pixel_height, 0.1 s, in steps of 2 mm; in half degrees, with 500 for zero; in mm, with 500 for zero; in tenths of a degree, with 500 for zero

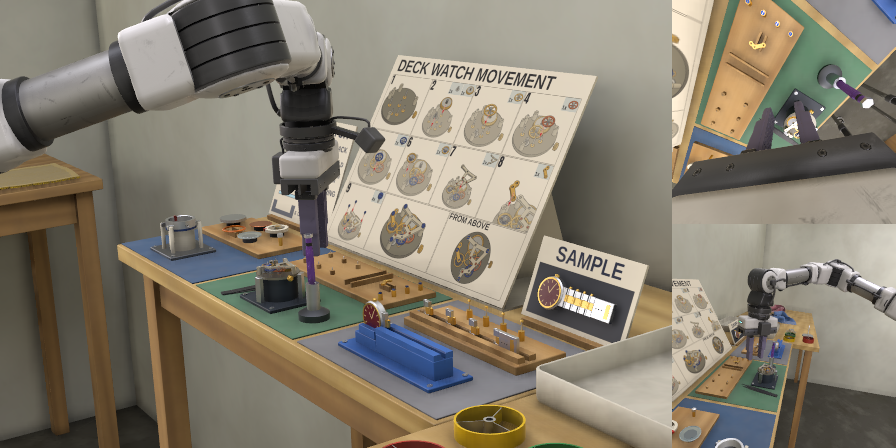R -45 367 1352, 1 100 0, -24 0 -97, 29. Base. Camera 1281, -1 25 97, 100 5 0

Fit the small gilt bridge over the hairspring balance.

R339241456500518500500
